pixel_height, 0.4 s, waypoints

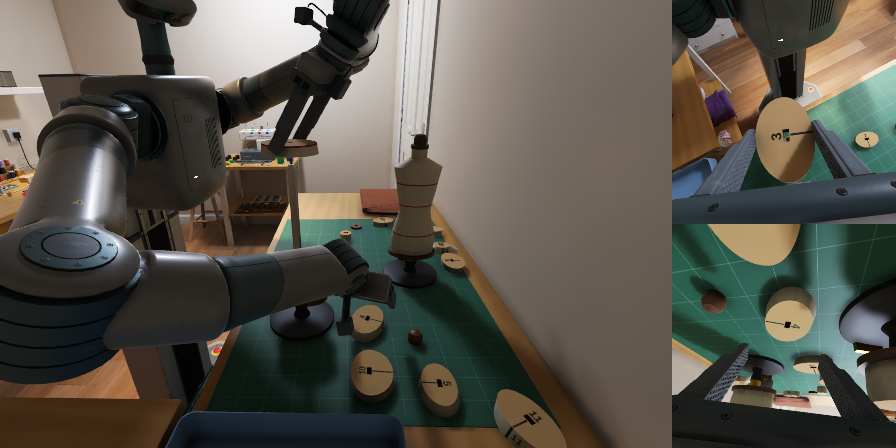R 65 450 619, 24 71 66, -94 0 34, 100. L -93 106 643, -52 83 21, 38 0 93, 79. Base. Camera 528, -1 40 92, 100 2 0

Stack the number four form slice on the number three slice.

R366314028502505499500 L289149408500500500490 B500500500
